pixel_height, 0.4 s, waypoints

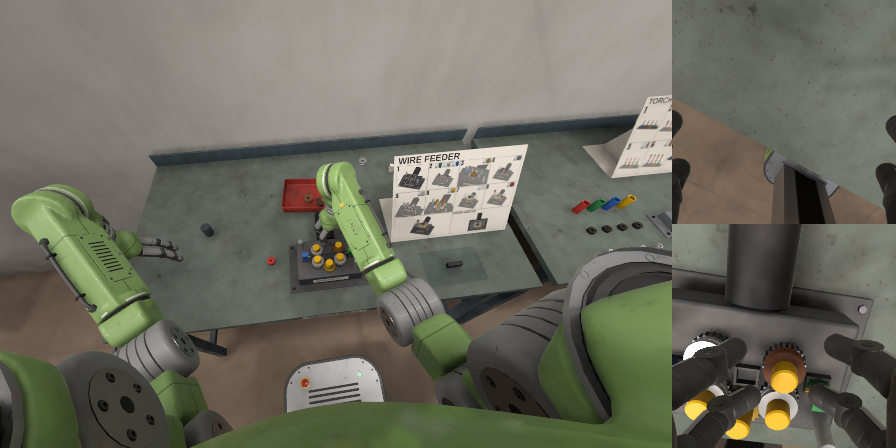R 3 704 396, 0 100 0, 96 0 30, 50, tips 18 -31 147, 18 34 148, -18 24 147, -18 -24 146. L -472 620 254, 0 100 0, 80 0 61, 126, tips 18 74 147, 18 -74 147, -18 -74 147, -18 74 147. Base. Head -8 58. Camera 825, 0 85 53, 100 0 0

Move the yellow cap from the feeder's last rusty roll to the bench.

R336236118500500500497t500500500i500497499m500500500r500500500 B500500500 E499499
